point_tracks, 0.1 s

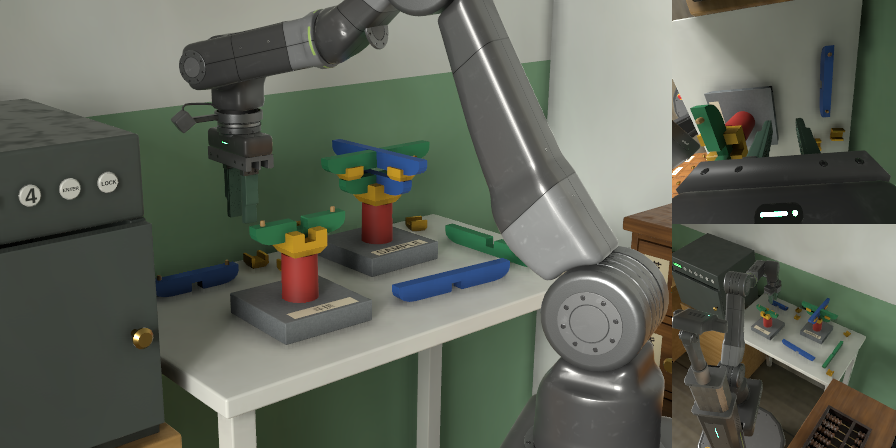R -140 -19 1427, 1 96 28, -59 -22 78, 33. Base. Camera 1310, -1 -96 -28
0: (238.2, 130.7, 1.394)
1: (250.2, 214.3, 1.407)
2: (232.0, 206.8, 1.448)
base: (0.000, 0.000, 0.000)

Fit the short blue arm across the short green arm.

0: (241.4, 140.4, 1.446)
1: (242.3, 222.0, 1.448)
2: (224.8, 214.3, 1.489)
